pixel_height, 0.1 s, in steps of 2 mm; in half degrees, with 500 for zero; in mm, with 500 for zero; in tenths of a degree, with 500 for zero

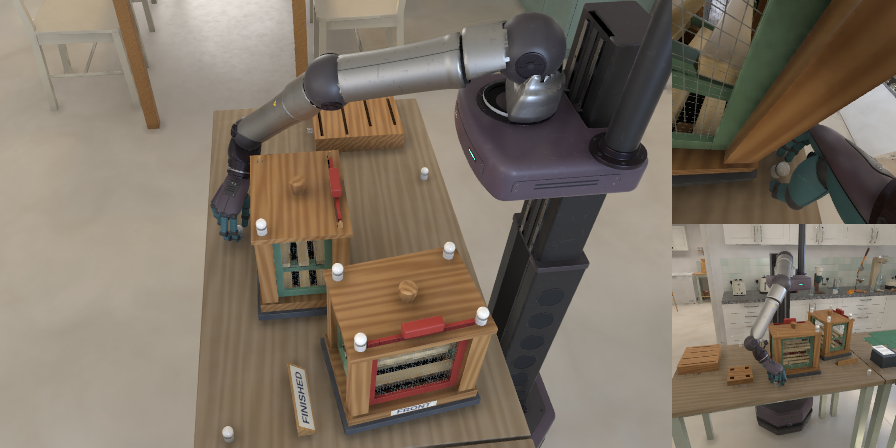R -235 1071 1021, 0 100 0, -41 0 -91, 34, tips 15 23 124, 24 72 126, 6 71 125, -10 40 66, -21 39 59. Base. Camera 1915, 0 72 70, 100 0 0

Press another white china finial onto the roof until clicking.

R239229421500500500501t500501501i500500500m500500500r500500500l500500500 B500500500
